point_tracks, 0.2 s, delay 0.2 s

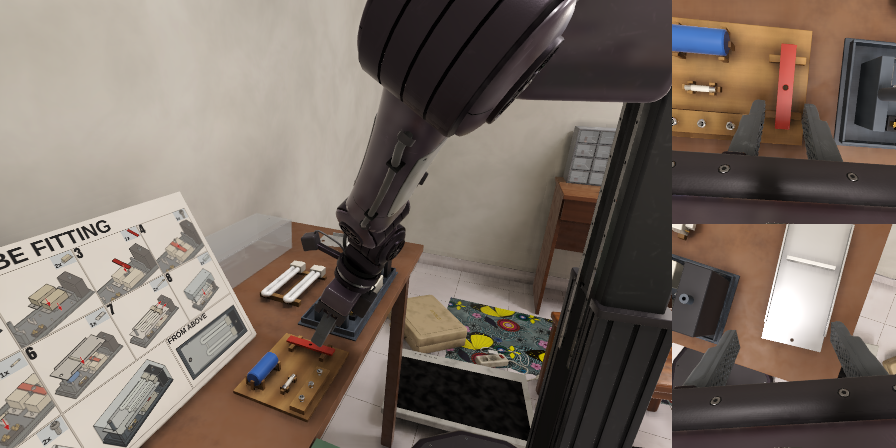R 153 -60 1031, -44 84 32, 2 -35 94, 84. L -19 183 649, -38 80 47, 40 -31 86, 34. Base. Camera 454, 2 -94 -35
0: (413.5, 161.8, 0.993)
1: (393.7, 206.9, 0.983)
2: (389.0, 195.8, 1.080)
10: (351.6, 278.5, 0.593)
11: (330.1, 321.4, 0.672)
12: (316.7, 338.8, 0.626)
base: (0.000, 0.000, 0.000)

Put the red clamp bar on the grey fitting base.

0: (413.3, 161.8, 0.993)
1: (393.5, 206.9, 0.983)
2: (388.9, 195.8, 1.080)
10: (345.0, 291.5, 0.607)
11: (324.6, 332.0, 0.686)
12: (311.1, 349.8, 0.639)
